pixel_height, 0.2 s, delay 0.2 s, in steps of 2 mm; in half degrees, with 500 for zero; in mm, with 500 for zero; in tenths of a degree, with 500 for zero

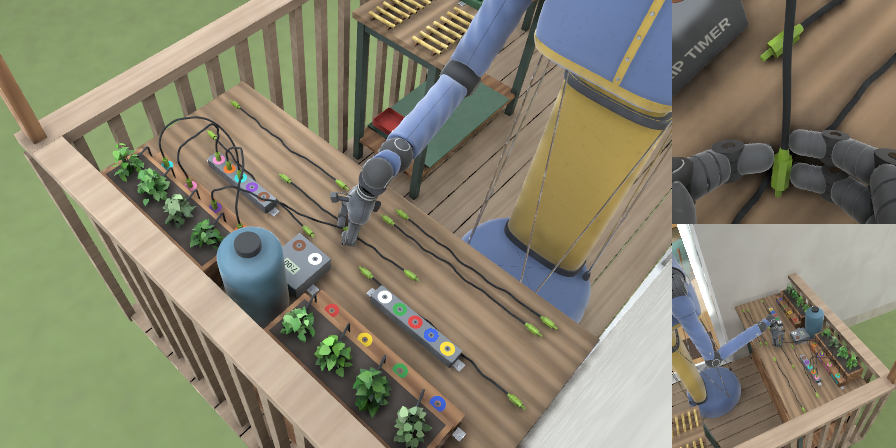R 24 1367 951, -29 96 2, 6 0 100, 12, tips 0 -20 159, 15 13 160, -15 16 160. Base. Camera 2195, 0 81 58, 100 0 0

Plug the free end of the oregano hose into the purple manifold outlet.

R344230414500500500497t500500500i500491499m500501500 B500500500
